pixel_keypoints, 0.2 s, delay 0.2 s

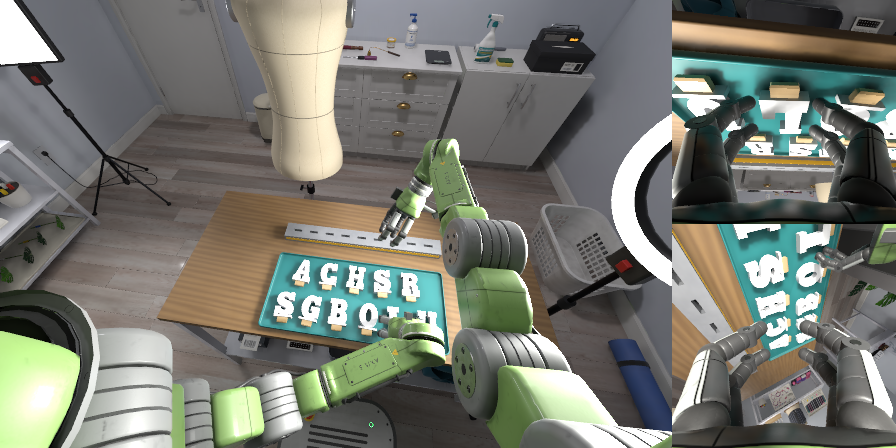R 149 32 767, -42 78 46, -19 42 -89, 35, tips 18 -25 147, 18 25 147, -18 25 147, -18 -25 147. L 182 295 780, 3 21 98, -100 -6 5, 63, tips 18 39 147, 18 -40 147, -18 -40 147, -18 40 147. Base. Camera 831, 0 -61 -79

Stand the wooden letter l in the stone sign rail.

R574464500551508505551523495t500500500i500500500m500500500r500500500 L570662502551649501570651503t500487499i500515499m500515499r500485499 B500500500
